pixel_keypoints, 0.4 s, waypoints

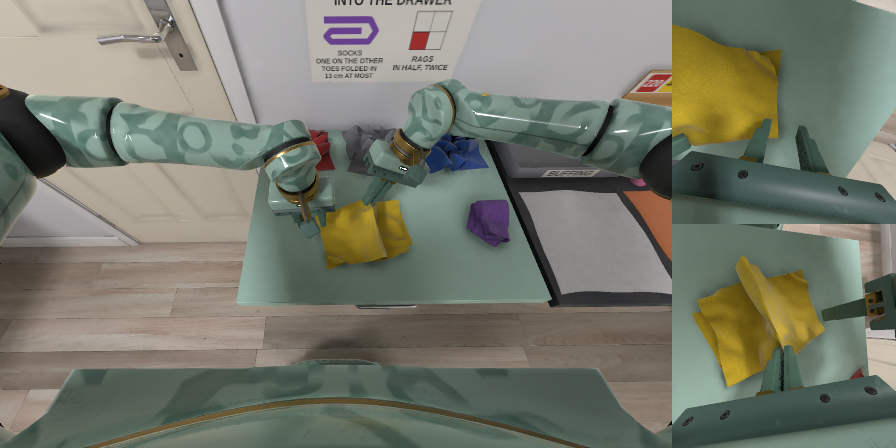R 73 -52 542, -42 62 66, -89 -18 -41, 3. L -51 -5 540, 7 45 89, -100 7 5, 35. Base. Head 0 60. Camera 1271, 0 -50 -87

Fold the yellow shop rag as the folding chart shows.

R567395501536463498529460503 L474433554469487538494484541 B500500500 E500500
